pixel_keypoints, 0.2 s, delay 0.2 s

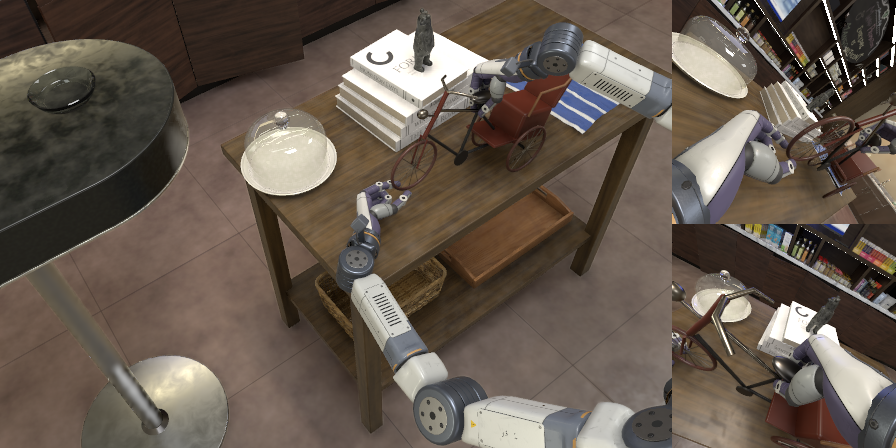R 299 -244 1290, -17 69 70, -57 -65 50, 0, tips 15 35 124, 19 53 125, 5 43 118, -12 48 122, -28 50 110. L 136 -71 1304, 82 -44 36, 57 60 -56, 9, tips 15 -30 125, 15 -65 126, 6 -43 71, -10 -40 65, -21 -38 58. Base. Camera 1064, -7 -64 -77

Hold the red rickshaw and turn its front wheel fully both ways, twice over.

R662252500644330501637322500t500524490i500486495m500499500r500500500l500500500 L531484522579446516572438513t500500500i500500500m500499503r500500500l500500500
